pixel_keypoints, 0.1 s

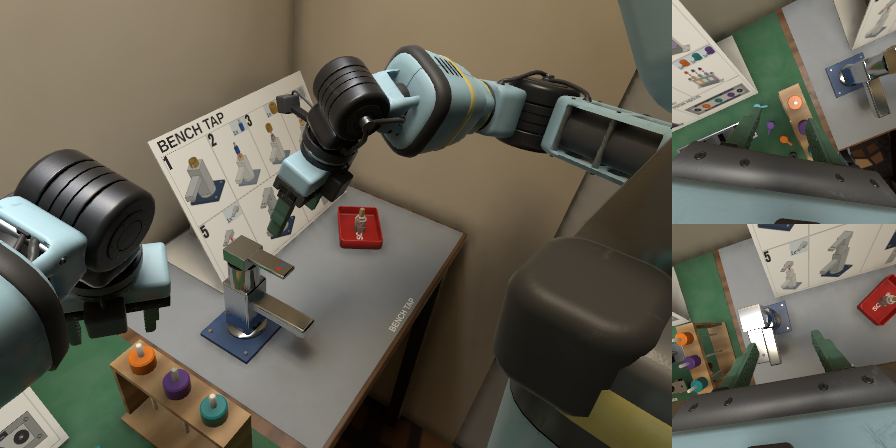R -60 -15 679, -37 61 71, 54 -48 69, 74. L -239 109 507, -28 57 77, 91 -10 40, 62. Base. Camera 654, 9 -78 -62

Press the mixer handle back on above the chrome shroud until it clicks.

R523378522472489522508446519 L266567500 B500500500
